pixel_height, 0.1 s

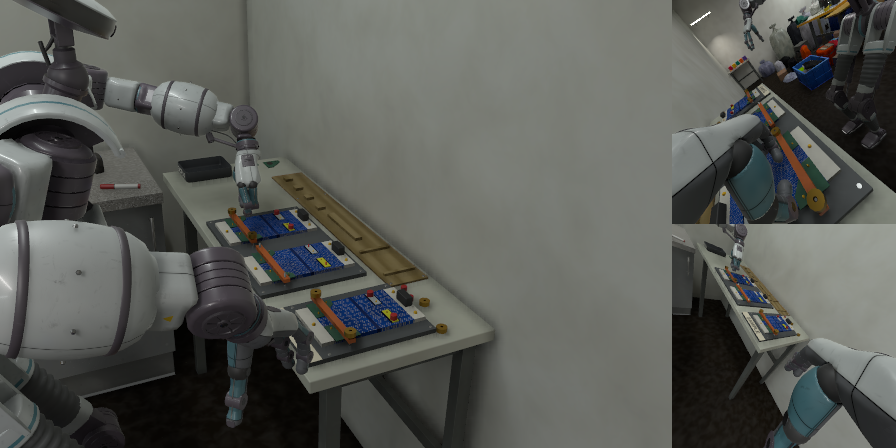R -88 629 791, 0 100 0, 51 0 86, 119, tips 21 -14 152, 30 130 154, 6 130 155. L -235 778 1741, -1 100 0, -29 0 96, 18, tips 24 -32 133, 25 -85 135, 9 -54 93. Base. Camera 824, 1 42 91, 100 -2 0

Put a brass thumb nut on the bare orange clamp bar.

R265385195500500500500t500500500i500500500m500500500 L258215047500499499501t500501500i500500500m500499500 B500500500
